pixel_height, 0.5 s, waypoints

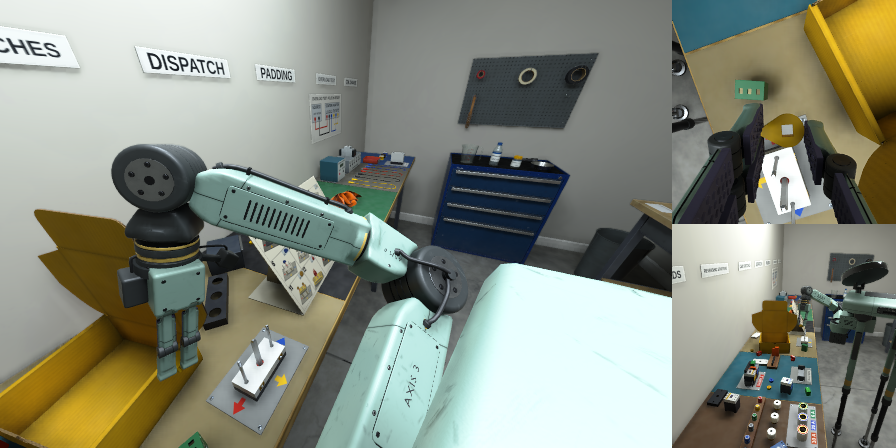R -231 316 191, -17 96 -23, -75 2 66, 30. Base. Camera 524, 0 50 87, 100 0 0

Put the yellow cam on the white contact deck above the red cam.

R250323159495469507498
